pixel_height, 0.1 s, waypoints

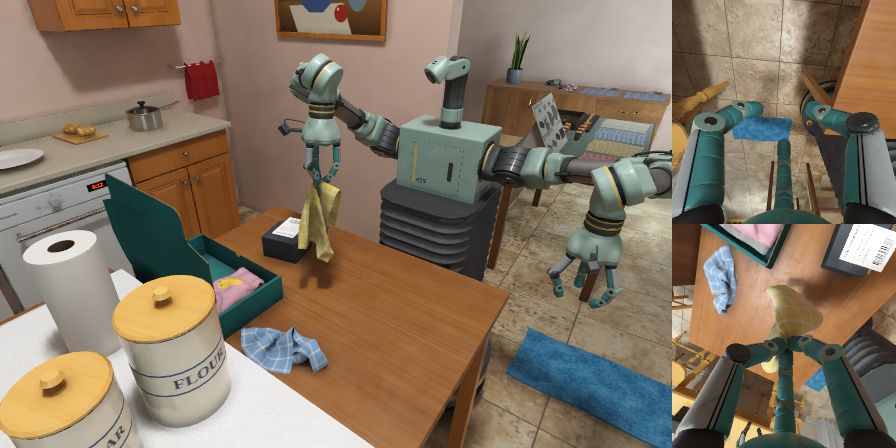R -46 384 897, -6 99 -10, 63 12 77, 3, tips 0 -7 145, 9 7 147, -8 7 147. L 491 529 634, 0 100 0, -100 0 5, 55, tips 0 36 147, 31 -18 146, -31 -18 146. Base. Camera 710, -1 50 87, 100 1 0

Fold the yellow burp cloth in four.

R342183318505500496497t500505497i500499500m500497500 L577290181500500500501t500500500i500499500m500500500 B500500500
